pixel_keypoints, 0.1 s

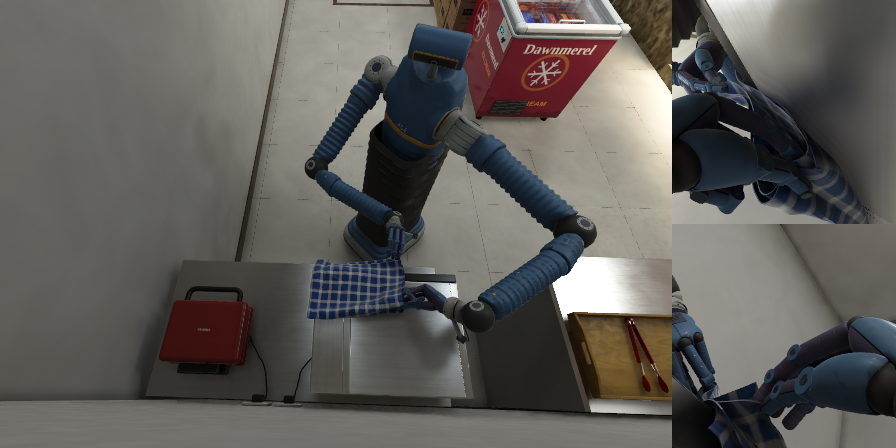R 216 116 1154, -20 83 -51, 1 -52 -85, 0, tips 15 41 143, 24 45 143, 6 45 142, -10 42 138. L 203 264 1022, -93 26 25, -4 59 -80, 0, tips 15 -38 144, 23 -51 142, 1 -43 141, -10 -35 58. Camera 2267, 0 -48 -88

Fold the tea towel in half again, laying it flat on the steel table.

R563503485559547489560544488t503532492i494482490m499489494 L600610500t502470493i497514494m504512492r500500500
